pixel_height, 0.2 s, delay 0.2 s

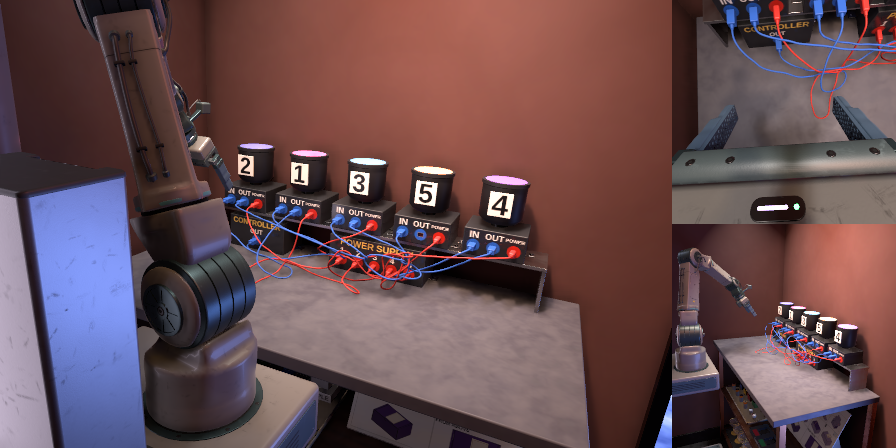R -286 258 1086, 25 82 52, 91 -1 -42, 110. Base. Camera 502, 2 30 95, 100 -6 0

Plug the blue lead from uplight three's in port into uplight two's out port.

done
